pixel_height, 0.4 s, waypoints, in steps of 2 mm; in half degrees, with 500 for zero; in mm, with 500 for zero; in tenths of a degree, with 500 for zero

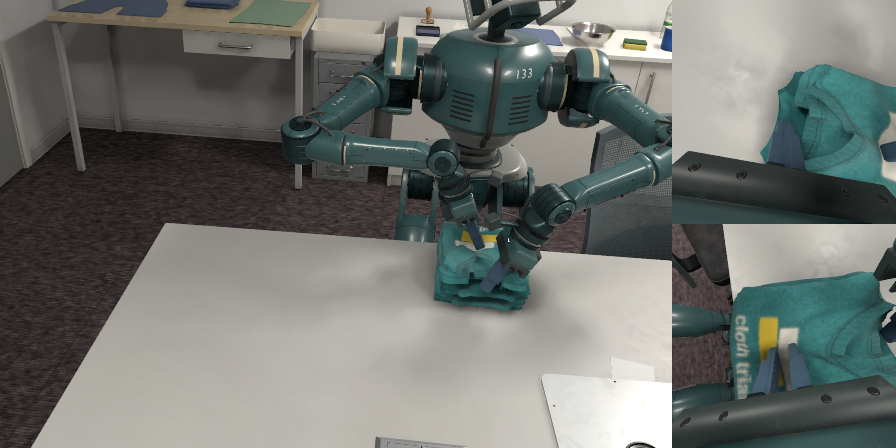R 330 766 1233, 45 89 -8, -6 -6 -100, 14. L 324 778 1088, -43 90 3, 8 1 100, 0. Base. Camera 1559, 2 51 86, 100 -3 0

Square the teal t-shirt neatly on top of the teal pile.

R477241397500500500501 L488282394500500500500 B500500500
